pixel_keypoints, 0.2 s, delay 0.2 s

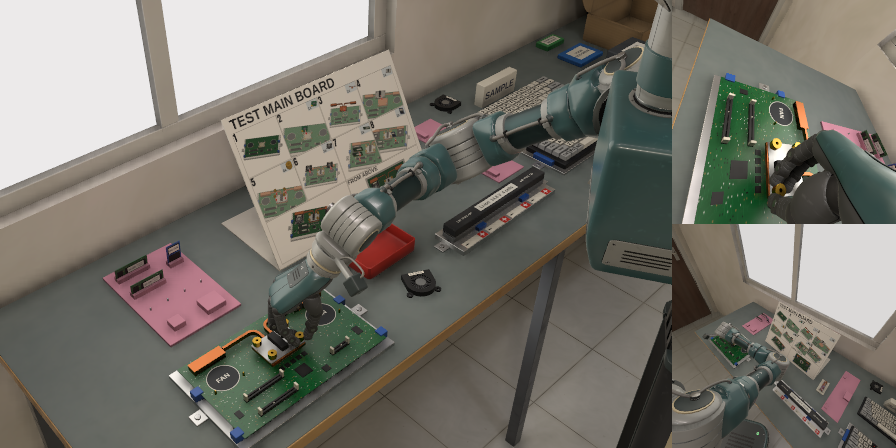R -60 181 1292, 8 77 64, -97 19 -11, 6, tips 17 35 124, 24 55 125, 6 56 125, -10 41 58, -22 41 53. Base. Camera 1802, 0 -78 -63

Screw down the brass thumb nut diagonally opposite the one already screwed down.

R453583498470655502453664498t500499500i500501500m500501500r500500501l500500500 B500500500
